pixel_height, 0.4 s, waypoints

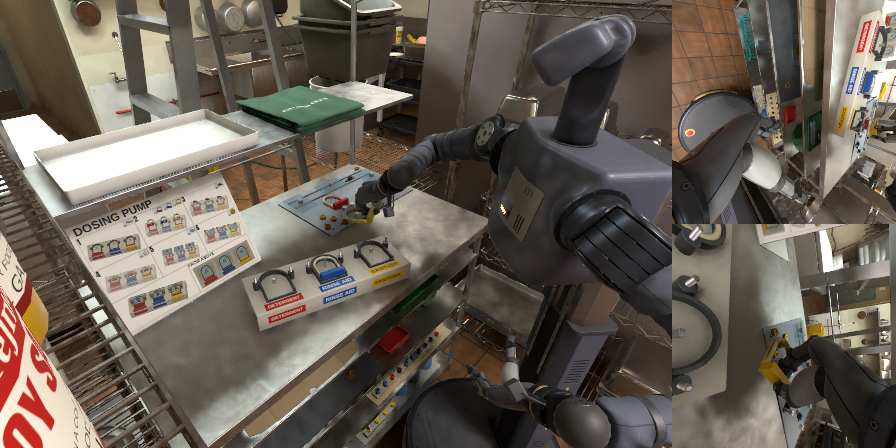R 102 653 1046, 20 86 47, -95 6 30, 8, tips 15 34 124, 24 57 125, 5 58 125, -10 43 56, -22 42 51. L 309 669 513, 8 5 100, 51 -86 0, 96, tips 15 12 123, 21 -106 124, 4 -106 125, -13 -107 122, -28 -104 102. Base. Camera 771, -1 56 83, 100 1 0

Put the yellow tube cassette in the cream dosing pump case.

R376225133501555496492t503526489i498487495m500487494r500499500l500500500 L490354102 B500500500
